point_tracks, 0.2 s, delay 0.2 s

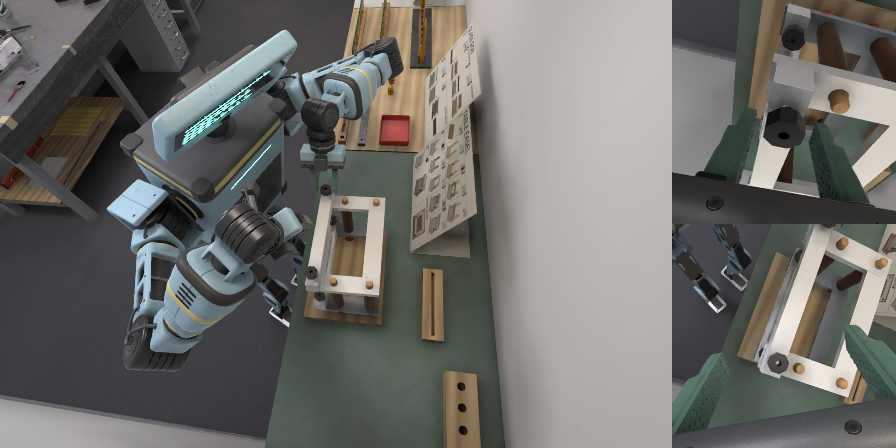R -101 26 743, 17 6 98, 83 -54 -11, 93. L -29 -101 985, 4 78 62, 99 6 -14, 44. Base. Camera 1084, -9 -52 -85
0: (266.2, 233.9, 0.625)
1: (264.8, 249.9, 0.749)
2: (309.0, 220.8, 0.737)
10: (321.7, 147.0, 0.910)
11: (336.0, 187.1, 0.980)
12: (313.4, 186.1, 0.989)
base: (0.000, 0.000, 0.000)

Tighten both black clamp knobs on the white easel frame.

0: (289.9, 236.7, 0.691)
1: (290.2, 263.9, 0.796)
2: (312.7, 247.9, 0.806)
10: (318.2, 128.9, 0.876)
11: (335.6, 169.9, 0.950)
12: (311.9, 171.7, 0.954)
